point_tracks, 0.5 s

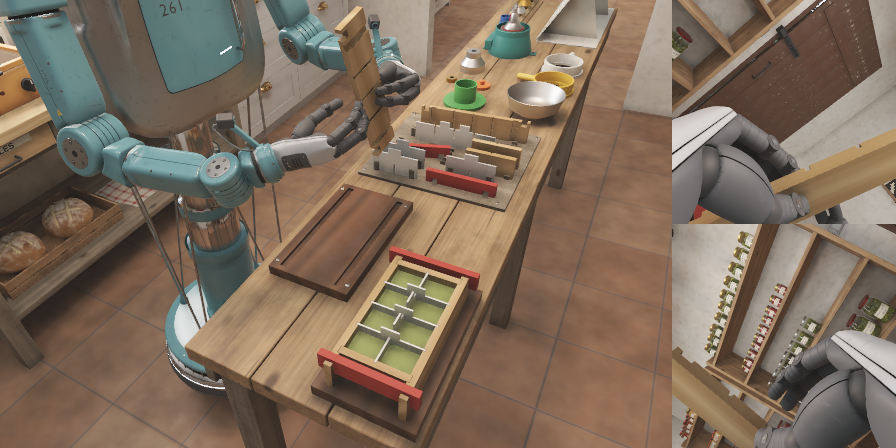R 17 -183 822, 59 -74 34, 77 36 -53, 27, tips 15 25 124, 24 68 125, 6 68 125. L 68 -218 869, -59 47 -66, -80 -37 46, 7, tips 15 -34 124, 24 -56 126, 6 -57 125. Base. Camera 1479, -6 -77 -63
0: (299.9, 160.3, 0.781)
1: (334.5, 104.1, 0.834)
2: (357.8, 111.5, 0.809)
3: (0.015, 0.025, 0.124)
4: (0.024, 0.068, 0.125)
5: (0.006, 0.068, 0.125)
10: (411.2, 73.1, 0.948)
11: (368.7, 90.9, 0.875)
12: (382.5, 95.1, 0.863)
13: (0.015, -0.034, 0.124)
14: (0.024, -0.056, 0.126)
15: (0.006, -0.057, 0.125)
base: (0.000, 0.000, 0.000)

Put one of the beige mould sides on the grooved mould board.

0: (312.2, 146.3, 0.792)
1: (345.7, 91.7, 0.845)
2: (369.2, 98.8, 0.820)
5: (0.006, 0.067, 0.125)
10: (411.1, 72.8, 0.947)
11: (370.5, 91.2, 0.873)
12: (380.5, 94.2, 0.864)
13: (0.018, -0.048, 0.120)
14: (0.022, -0.048, 0.123)
15: (0.006, -0.052, 0.123)
